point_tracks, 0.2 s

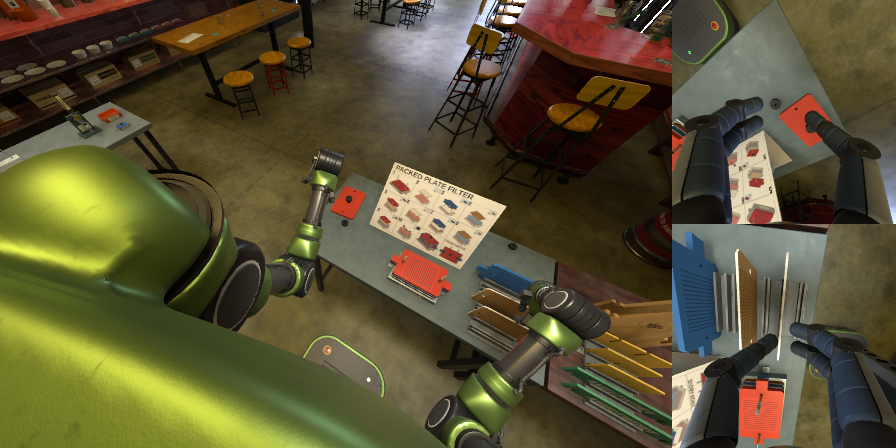R 556 266 667, 20 62 76, -36 77 -53, 12, tips 0 -15 145, 12 15 147, -12 14 146. L -43 -117 899, 0 55 84, -32 -79 52, 46, tips 0 32 146, 12 -31 147, -12 -31 147. Base. Camera 920, 0 -55 -84
0: (542.5, 297.7, 0.575)
1: (521.6, 307.1, 0.675)
2: (522.4, 317.8, 0.658)
3: (0.000, -0.015, 0.145)
4: (0.012, 0.015, 0.147)
5: (-0.012, 0.014, 0.146)
10: (322.9, 171.8, 0.799)
11: (322.0, 188.0, 0.917)
12: (326.8, 199.9, 0.882)
13: (0.000, 0.032, 0.146)
14: (0.012, -0.031, 0.147)
15: (-0.012, -0.031, 0.147)
base: (0.000, 0.000, 0.000)

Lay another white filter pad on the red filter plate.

0: (554.7, 304.6, 0.591)
1: (524.3, 312.4, 0.695)
2: (523.6, 322.1, 0.677)
3: (0.000, -0.016, 0.145)
